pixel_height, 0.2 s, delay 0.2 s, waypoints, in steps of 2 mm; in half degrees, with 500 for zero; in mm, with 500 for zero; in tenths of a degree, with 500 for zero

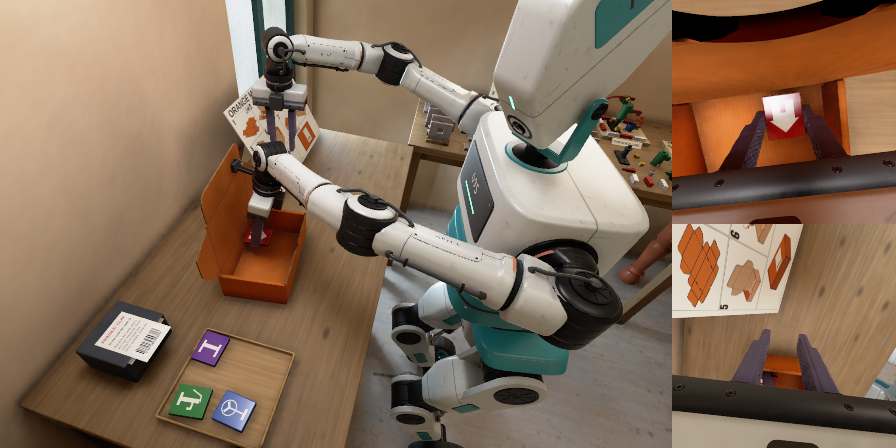R -116 546 845, 0 100 0, 99 0 -13, 40. L -166 698 646, -20 98 2, 13 0 99, 54. Base. Camera 1547, 4 71 71, 100 -6 0

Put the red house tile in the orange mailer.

R282144500500499500500 L258240412501499500492 B500500500
